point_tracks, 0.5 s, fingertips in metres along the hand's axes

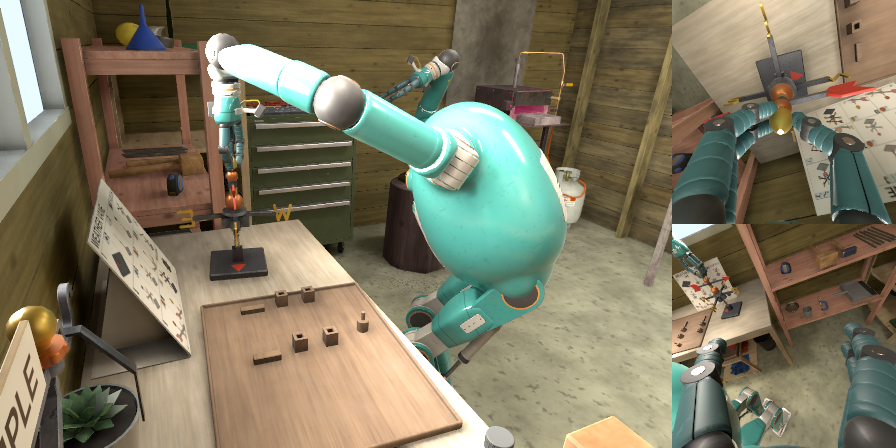R 193 -431 1514, -83 55 -9, -22 -17 96, 126, tips 0 -75 146, 12 74 147, -12 74 147. L -238 -141 1021, -2 93 38, -6 38 -92, 15, tips 0 15 145, 12 -15 146, -12 -18 146. Base. Camera 525, 2 -93 -37
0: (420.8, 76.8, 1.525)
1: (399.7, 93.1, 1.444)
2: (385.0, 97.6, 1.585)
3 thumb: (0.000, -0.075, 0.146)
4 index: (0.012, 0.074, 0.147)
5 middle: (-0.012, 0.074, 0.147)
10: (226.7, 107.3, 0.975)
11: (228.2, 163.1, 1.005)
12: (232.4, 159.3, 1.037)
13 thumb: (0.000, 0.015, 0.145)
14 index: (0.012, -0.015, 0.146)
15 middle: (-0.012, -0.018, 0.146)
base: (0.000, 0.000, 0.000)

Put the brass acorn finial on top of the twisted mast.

10: (226.0, 107.7, 0.977)
11: (225.3, 162.1, 1.017)
12: (233.5, 161.0, 1.028)
13 thumb: (0.000, -0.005, 0.135)
14 index: (0.012, 0.000, 0.140)
15 middle: (-0.012, 0.000, 0.139)
